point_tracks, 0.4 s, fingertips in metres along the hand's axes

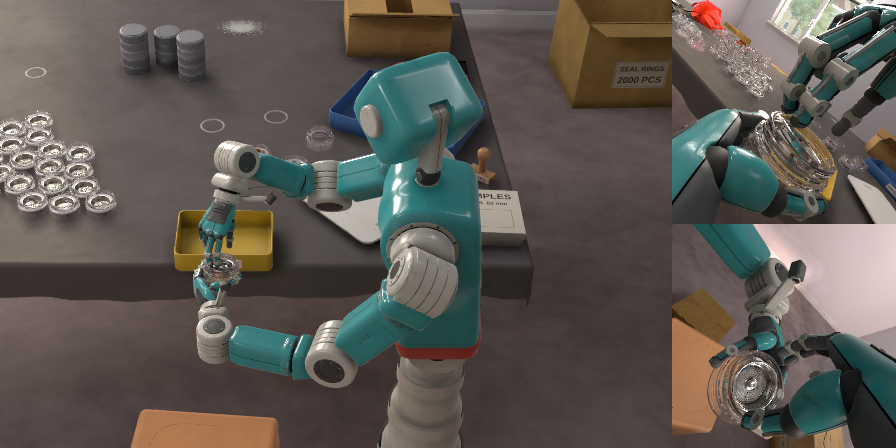R -196 50 1750, -5 80 60, -37 54 -76, 48, tips 10 2 82, 16 60 83, 4 60 82, -7 27 43, -14 26 39. L -196 79 1775, 49 -53 69, 87 31 -38, 57, tips 7 1 82, 14 -67 82, 2 -64 84, -8 -59 80, -18 -59 72. Camera 1311, 4 -78 -63
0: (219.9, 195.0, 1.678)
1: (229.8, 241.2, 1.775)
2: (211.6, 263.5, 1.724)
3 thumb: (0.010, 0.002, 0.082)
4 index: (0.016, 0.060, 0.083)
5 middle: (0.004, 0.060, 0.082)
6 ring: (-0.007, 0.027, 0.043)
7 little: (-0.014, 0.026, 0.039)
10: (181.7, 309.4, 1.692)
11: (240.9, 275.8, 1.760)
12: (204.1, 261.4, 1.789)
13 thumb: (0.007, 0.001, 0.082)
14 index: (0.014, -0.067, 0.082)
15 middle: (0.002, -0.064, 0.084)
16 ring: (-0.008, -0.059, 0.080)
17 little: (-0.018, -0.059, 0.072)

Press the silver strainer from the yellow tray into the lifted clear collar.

0: (219.0, 196.0, 1.678)
1: (228.2, 243.0, 1.773)
2: (212.0, 263.0, 1.728)
3 thumb: (0.010, 0.005, 0.083)
4 index: (0.016, 0.055, 0.083)
5 middle: (0.004, 0.055, 0.083)
10: (181.8, 309.4, 1.692)
11: (237.4, 274.3, 1.763)
12: (207.7, 262.7, 1.786)
13 thumb: (0.013, -0.038, 0.076)
14 index: (0.013, -0.045, 0.084)
15 middle: (0.004, -0.045, 0.081)
16 ring: (-0.008, -0.060, 0.080)
17 little: (-0.019, -0.060, 0.072)
